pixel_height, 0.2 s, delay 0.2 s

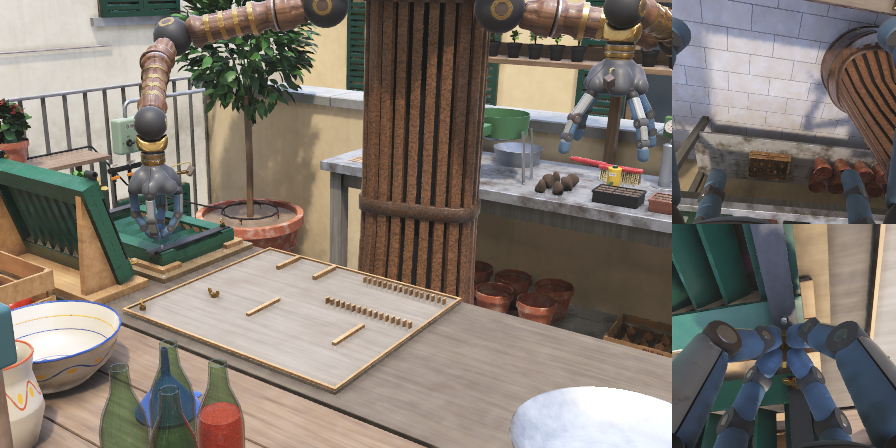R -453 613 1817, 0 100 0, 0 0 -100, 11, tips 0 -14 179, 15 0 179, 0 16 179, -15 0 179. L 592 324 1583, 0 100 0, -95 0 -31, 195, tips 0 110 179, 110 0 179, 0 -110 179, -110 0 179. Base. Camera 728, 0 31 95, 100 -1 0

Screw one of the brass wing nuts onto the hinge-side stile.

R160235101500500500489t500504497i493499496m500494497r507500497 L607142404 B500500500
